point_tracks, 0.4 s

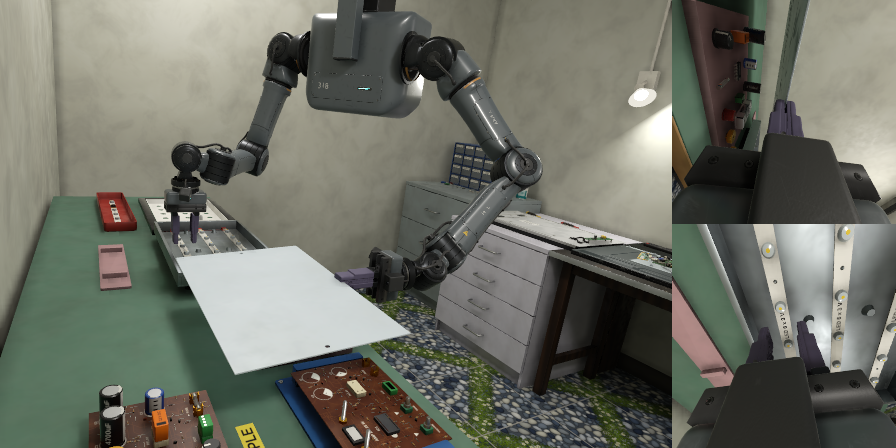R -388 36 1137, -11 96 24, 88 -2 48, 34. L 13 109 859, -88 3 -48, 10 -97 -24, 1. Base. Camera 414, 11 -96 -24
0: (184.6, 190.9, 1.108)
1: (172.6, 237.3, 1.125)
2: (194.3, 236.4, 1.150)
10: (392.1, 273.9, 0.917)
11: (342.3, 273.8, 0.857)
12: (341.1, 284.2, 0.862)
base: (0.000, 0.000, 0.000)

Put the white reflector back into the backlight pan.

0: (182.5, 175.6, 1.164)
1: (171.0, 219.9, 1.180)
2: (191.8, 219.5, 1.206)
10: (391.7, 274.2, 0.917)
11: (341.9, 273.7, 0.857)
12: (340.7, 283.4, 0.862)
